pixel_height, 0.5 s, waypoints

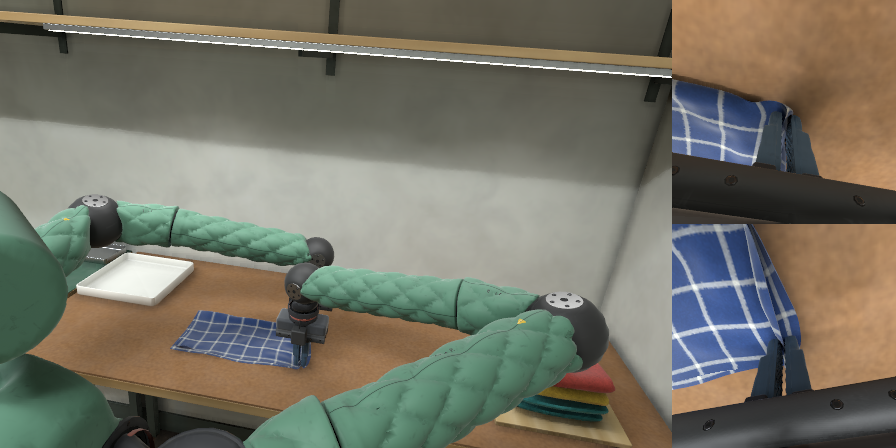R -35 666 872, -1 100 7, 99 2 -15, 6. L -20 666 996, -2 100 -6, 99 1 -16, 7. Base. Camera 680, 3 35 94, 100 -7 0

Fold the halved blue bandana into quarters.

R299359013500500500495 L308329011500500500500 B500500500
